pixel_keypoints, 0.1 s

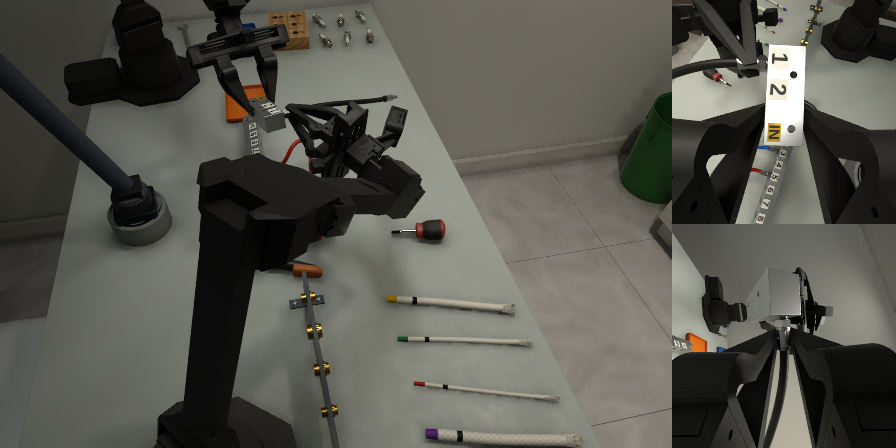R -60 -164 707, -76 -62 20, 16 -46 -87, 10. L -114 -177 728, 33 94 13, -88 35 -32, 30. Camera 672, 0 -65 -76

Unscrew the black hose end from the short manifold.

R517415529457337498460324502 L395205500410329501438316499
